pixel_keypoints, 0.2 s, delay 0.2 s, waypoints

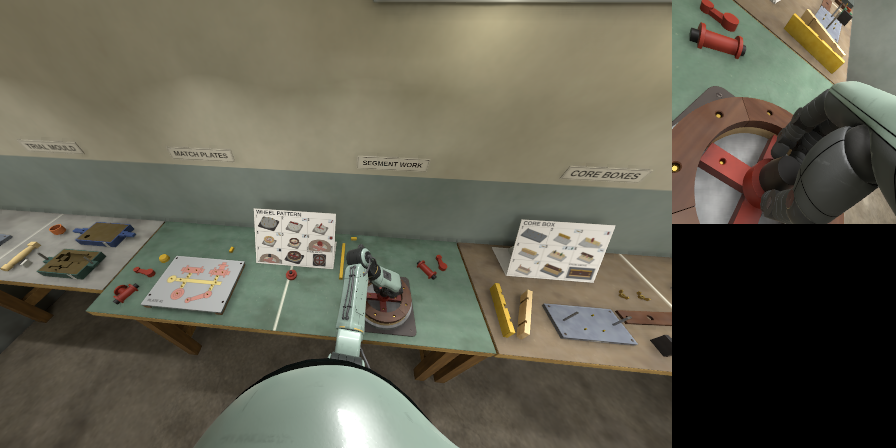R 202 277 929, 0 71 70, 100 7 -7, 33, tips 19 29 149, 30 81 150, 7 81 150, -14 52 67. Base. Head -9 45. Camera 955, 0 -71 -71

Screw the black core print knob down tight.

R552574500540601492555596508t499499500i500501500m500502500r500499500 B500500501
